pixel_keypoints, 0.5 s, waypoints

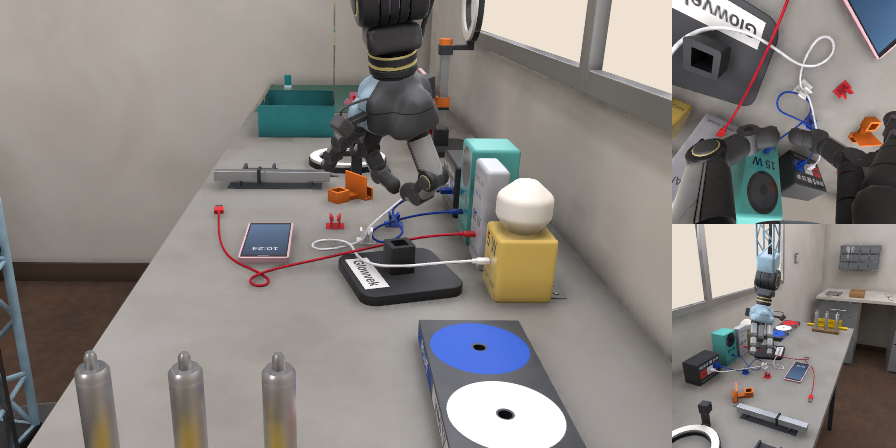R 89 -43 911, 11 82 56, -61 -39 69, 9, tips 0 -17 158, 30 124 157, 0 15 160, -30 124 158. Camera 351, 1 -94 -34

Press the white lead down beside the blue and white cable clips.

R544353571550470569530458563t500500501i500500500m500500500r500501500
